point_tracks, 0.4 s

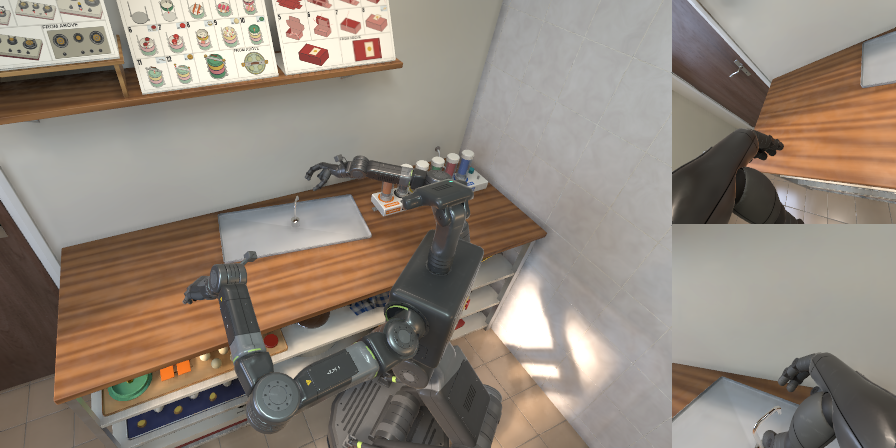R -99 -172 1703, -71 65 26, -42 -70 58, 57, tips 15 11 124, 24 82 125, 6 82 125, -10 40 66, -22 39 60. L -344 224 1147, -4 74 67, 86 37 -35, 96, tips 15 12 123, 21 -106 124, 4 -106 125, -13 -107 122, -28 -104 102. Base. Camera 2064, 4 -74 -68
0: (331.7, 161.6, 1.672)
1: (314.7, 187.5, 1.681)
2: (307.5, 175.6, 1.725)
3: (0.015, 0.011, 0.124)
4: (0.024, 0.082, 0.125)
5: (0.006, 0.082, 0.125)
6: (-0.010, 0.040, 0.066)
7: (-0.022, 0.039, 0.060)
10: (204.5, 275.0, 1.066)
11: (227.8, 312.4, 1.127)
12: (196.6, 294.0, 1.168)
13: (0.015, 0.012, 0.123)
14: (0.021, -0.106, 0.124)
15: (0.004, -0.106, 0.125)
16: (-0.013, -0.107, 0.122)
17: (-0.028, -0.104, 0.102)
base: (0.000, 0.000, 0.000)

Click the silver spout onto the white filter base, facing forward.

0: (329.9, 180.6, 1.733)
1: (313.5, 205.5, 1.742)
2: (306.6, 193.6, 1.786)
3: (0.016, 0.011, 0.124)
5: (0.005, 0.082, 0.125)
7: (-0.021, 0.039, 0.060)
10: (204.4, 275.1, 1.067)
11: (227.7, 312.4, 1.127)
12: (196.5, 294.0, 1.168)
